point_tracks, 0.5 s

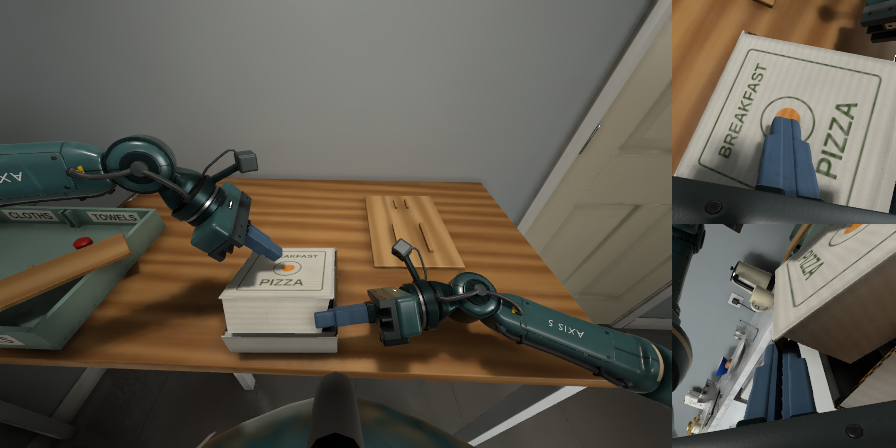R -18 134 352, -99 13 -2, 0 14 99, 2. L -105 46 414, 58 56 59, 16 63 -76, 0. Base. Head 0 40. Camera 1330, 0 -77 -64
0: (405.8, 305.6, 0.355)
1: (322.2, 319.1, 0.341)
2: (322.9, 315.5, 0.363)
10: (209.3, 207.6, 0.343)
11: (272.2, 255.2, 0.406)
12: (272.5, 246.7, 0.421)
base: (0.000, 0.000, 0.000)
head: (-0.002, 0.699)

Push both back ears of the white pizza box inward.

0: (406.1, 307.0, 0.354)
1: (321.7, 321.7, 0.330)
2: (323.5, 314.1, 0.375)
10: (235.0, 217.4, 0.354)
11: (291.3, 262.8, 0.418)
12: (290.9, 254.1, 0.433)
